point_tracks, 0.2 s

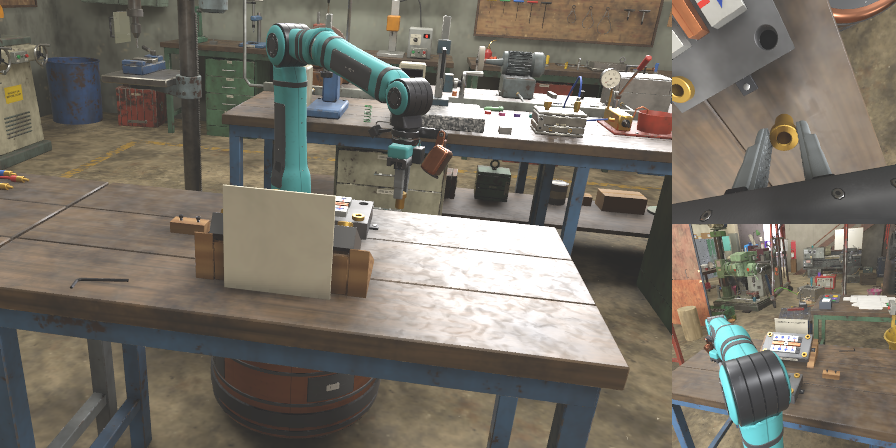R 154 -77 1416, -5 93 36, 40 -31 86, 27. Base. Camera 524, 5 -93 -36
0: (404.2, 141.4, 1.373)
1: (396.5, 193.4, 1.396)
2: (402.6, 188.2, 1.437)
base: (0.000, 0.000, 0.000)

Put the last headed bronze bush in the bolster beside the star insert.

0: (380.4, 130.3, 1.390)
1: (374.9, 180.5, 1.425)
2: (377.8, 178.4, 1.442)
